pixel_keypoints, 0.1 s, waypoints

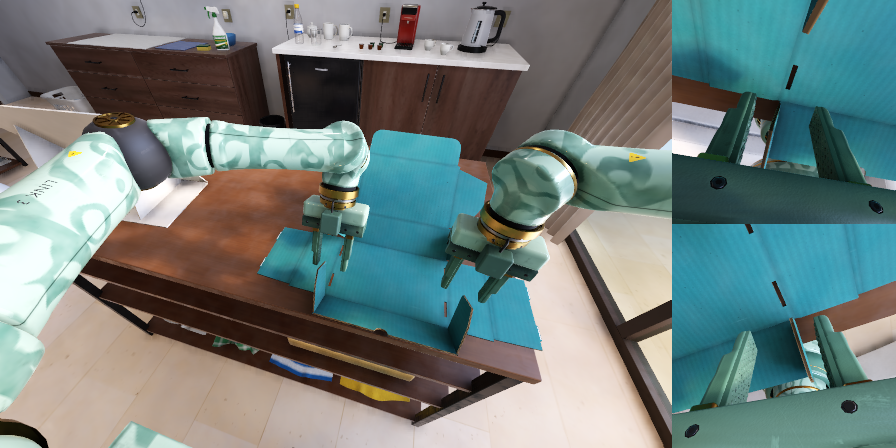R 214 104 408, -8 77 63, 90 32 -28, 48. L -11 72 482, -11 91 40, 96 20 -19, 45. Base. Head 16 46. Camera 454, 0 -70 -72

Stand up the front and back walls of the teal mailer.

R671511424608570473655600461 L498464468510555486476543489 B500500500 E500497
